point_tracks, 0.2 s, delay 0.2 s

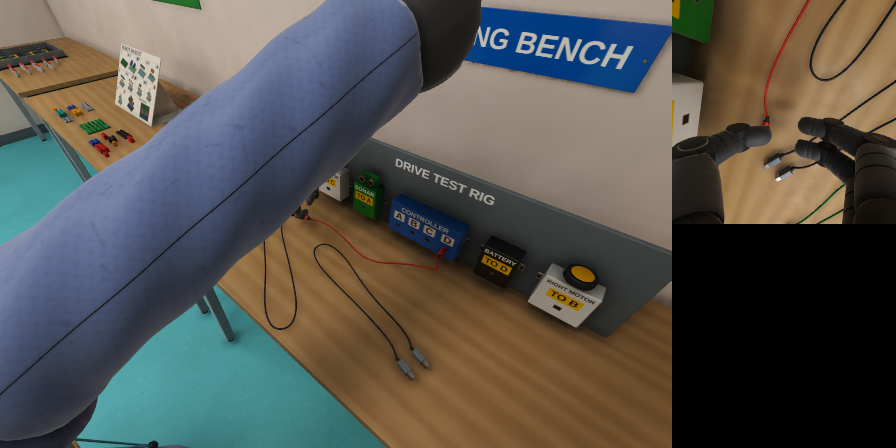R -88 -46 902, 1 75 66, -45 59 -67, 29, tips 0 -26 159, 15 25 160, -15 25 160. Base. Camera 648, -1 -74 -67
0: (300.9, 171.1, 0.823)
1: (308.6, 202.4, 0.919)
2: (299.8, 211.9, 0.886)
3: (0.000, -0.026, 0.159)
4: (0.015, 0.025, 0.160)
5: (-0.015, 0.025, 0.160)
base: (0.000, 0.000, 0.000)

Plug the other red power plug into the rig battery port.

0: (303.7, 176.5, 0.870)
1: (310.1, 205.3, 0.967)
2: (303.3, 214.9, 0.933)
4: (0.015, 0.026, 0.160)
